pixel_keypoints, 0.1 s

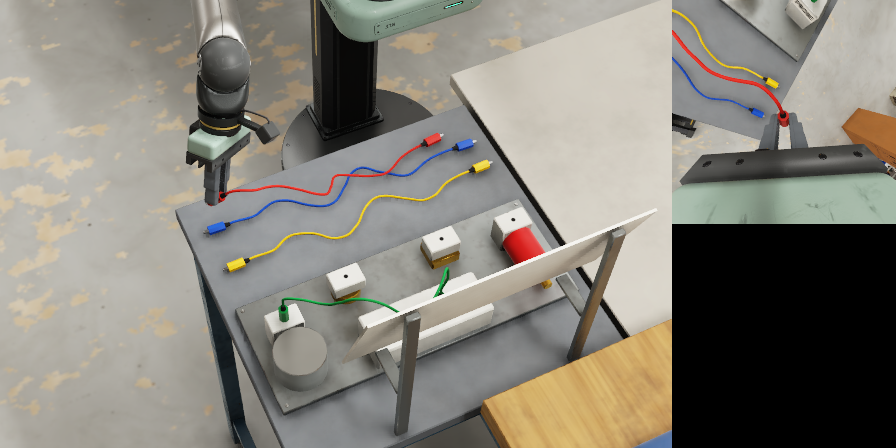R -187 -48 1748, -11 82 56, -45 46 -76, 14. Camera 1566, 0 -56 -83

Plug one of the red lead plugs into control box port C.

R406361495411462488403470494
